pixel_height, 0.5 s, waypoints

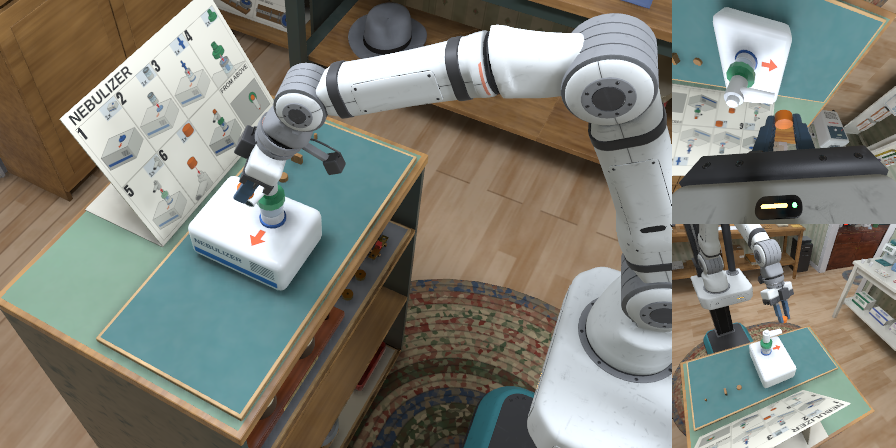R -150 841 738, -46 89 9, -19 0 -98, 24. Camera 1105, -1 79 62, 100 1 0

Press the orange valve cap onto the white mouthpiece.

R265155257500509500476
